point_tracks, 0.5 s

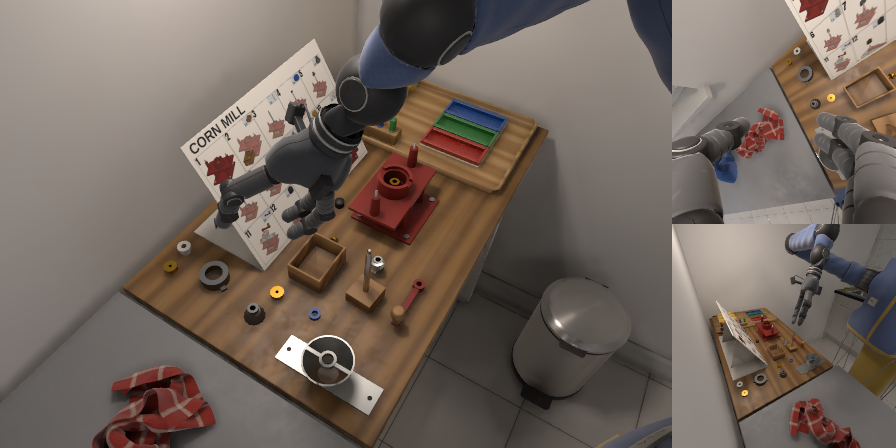R -103 -7 727, -54 52 66, 79 4 61, 86, tips 0 -57 177, 15 52 178, -15 52 178. Base. Camera 873, 0 -64 -77
0: (304.1, 167.7, 0.648)
1: (227.5, 216.5, 0.695)
2: (293.7, 219.9, 0.759)
3: (0.000, -0.057, 0.177)
4: (0.015, 0.052, 0.178)
5: (-0.015, 0.052, 0.178)
base: (0.000, 0.000, 0.000)

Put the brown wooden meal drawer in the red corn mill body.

0: (307.9, 144.4, 0.725)
1: (263.0, 189.9, 0.815)
2: (328.8, 209.9, 0.817)
3: (0.000, -0.056, 0.177)
4: (0.015, 0.055, 0.178)
5: (-0.015, 0.055, 0.178)
